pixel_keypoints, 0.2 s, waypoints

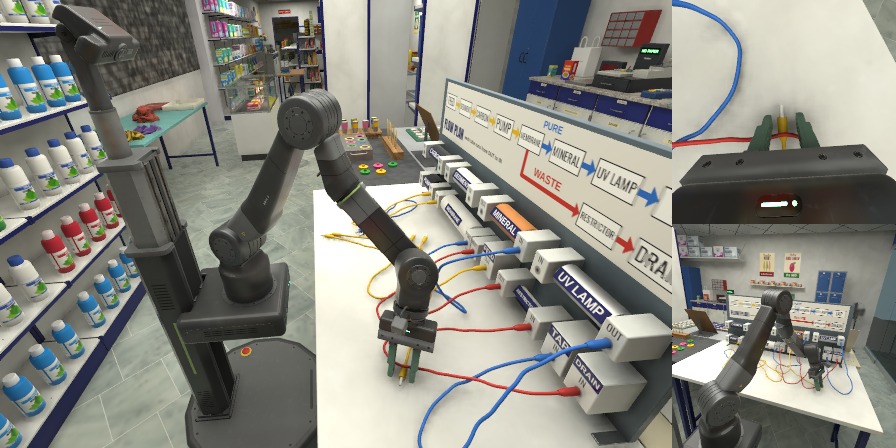R 138 311 684, -9 98 18, -93 -15 34, 33. Base. Camera 635, -5 -86 -51

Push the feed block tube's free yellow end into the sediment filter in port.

R571640500569722509560718492 B501500500
